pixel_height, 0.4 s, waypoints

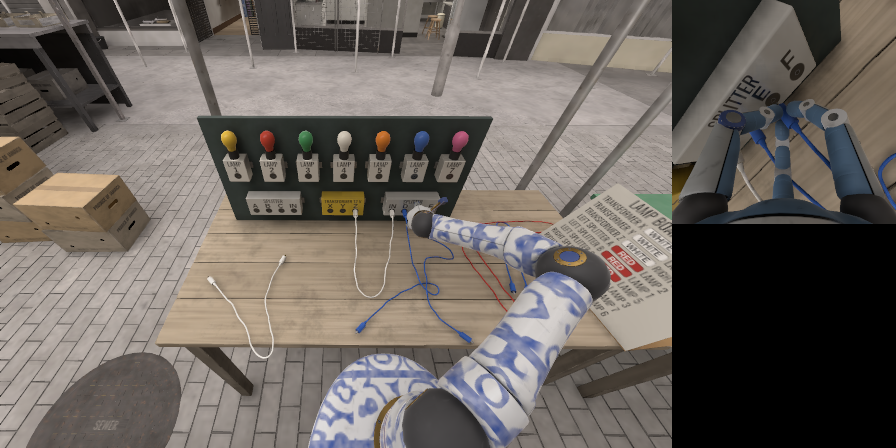R 308 666 690, 24 60 76, 22 73 -64, 10, tips 0 -10 144, 13 5 146, -14 6 146. Base. Head 0 46. Camera 775, 0 72 70, 100 0 0

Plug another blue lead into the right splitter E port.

R417215108505499500490t500503499i490497495m509497495
